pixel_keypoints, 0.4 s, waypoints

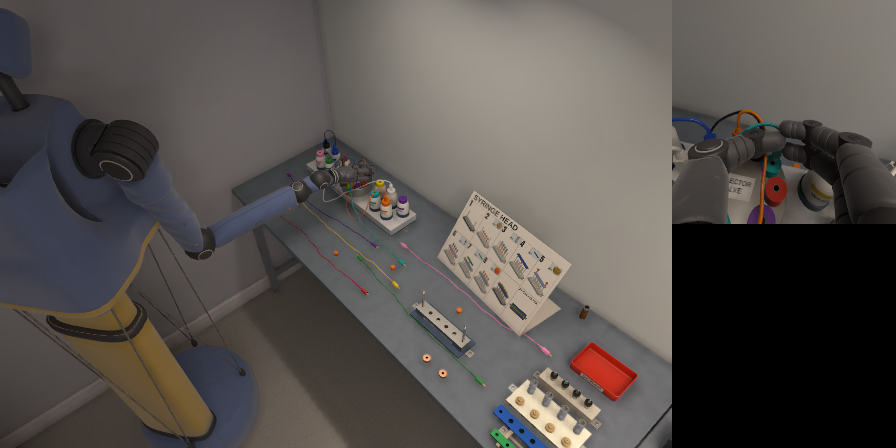R 141 -236 2009, 79 -23 57, 62 34 -71, 0, tips 0 -10 159, 15 3 160, -15 9 163. Base. Camera 1402, -10 -71 -70

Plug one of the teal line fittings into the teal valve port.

R510424500t500510493i500491494m500490492 B500500500
